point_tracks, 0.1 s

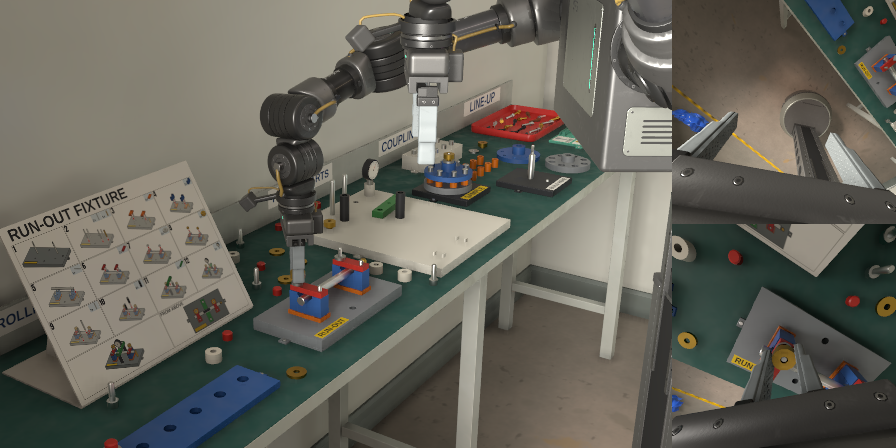R -69 86 1691, 0 93 37, -15 -36 92, 26. L 110 -106 1194, 0 93 37, 2 -37 93, 110. Base. Camera 781, 0 -93 -37
0: (295.4, 208.2, 1.647)
1: (297.8, 276.4, 1.670)
2: (294.8, 265.7, 1.713)
10: (425.3, 44.0, 1.150)
11: (419.1, 125.1, 1.255)
12: (425.7, 154.4, 1.134)
base: (0.000, 0.000, 0.000)

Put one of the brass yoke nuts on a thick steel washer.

0: (295.7, 208.4, 1.647)
1: (292.5, 275.5, 1.674)
2: (300.9, 266.8, 1.709)
10: (425.9, 43.9, 1.150)
11: (419.6, 125.1, 1.254)
12: (426.3, 154.3, 1.133)
